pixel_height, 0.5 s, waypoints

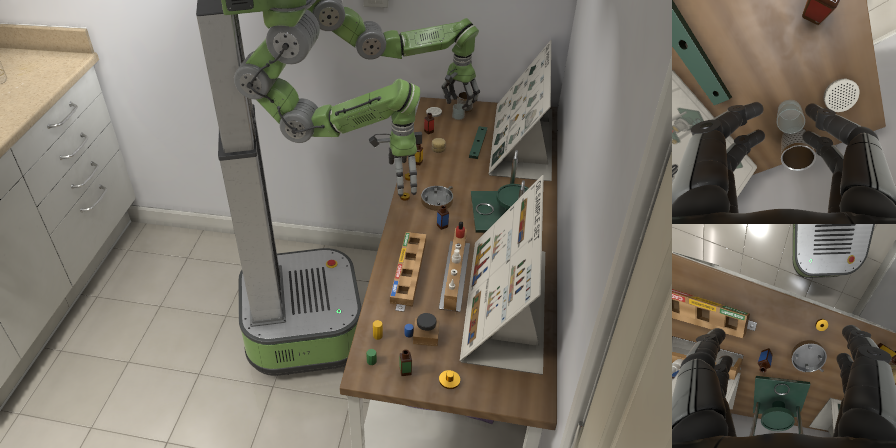R 117 1183 1554, 0 100 0, -11 0 99, 126, tips 18 -74 147, 18 74 147, -18 74 147, -18 -74 147. L 355 1275 2079, 1 100 0, -74 0 67, 46, tips 18 31 146, 18 -31 146, -18 -31 146, -18 31 146. Base. Camera 1350, -4 66 75, 100 6 0

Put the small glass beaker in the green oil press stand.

R401174168 L458107038500472501501t500500500i500501500m500501500r500499500 B500500500
